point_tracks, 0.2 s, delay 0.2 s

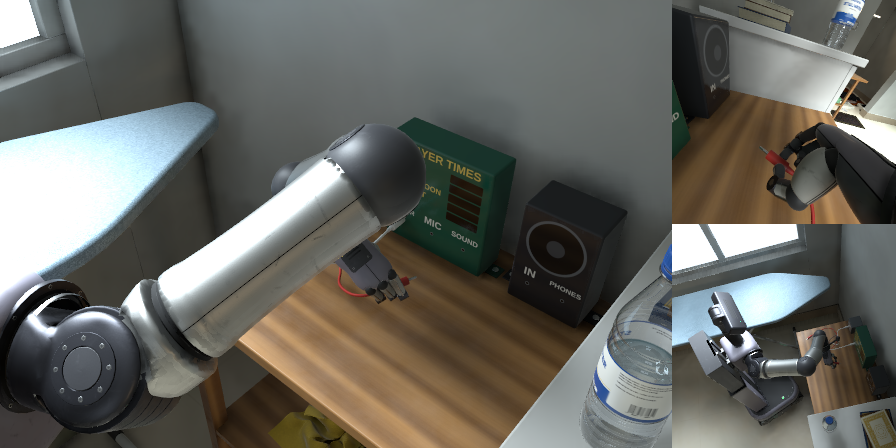R 85 90 925, 47 50 72, 43 58 -69, 2, tips 14 29 90, 15 48 92, 5 38 53, -9 36 47. Base. Camera 1473, -1 -78 -63
0: (357.5, 246.3, 0.838)
1: (392.1, 282.2, 0.932)
2: (399.8, 292.2, 0.918)
3: (0.014, 0.029, 0.090)
4: (0.015, 0.048, 0.092)
5: (0.005, 0.038, 0.053)
6: (-0.009, 0.036, 0.047)
base: (0.000, 0.000, 0.000)

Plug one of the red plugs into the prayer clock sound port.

0: (415.8, 245.6, 0.878)
1: (436.0, 269.5, 0.983)
2: (446.9, 275.8, 0.972)
3: (0.016, 0.039, 0.086)
4: (0.017, 0.038, 0.087)
6: (-0.009, 0.037, 0.047)
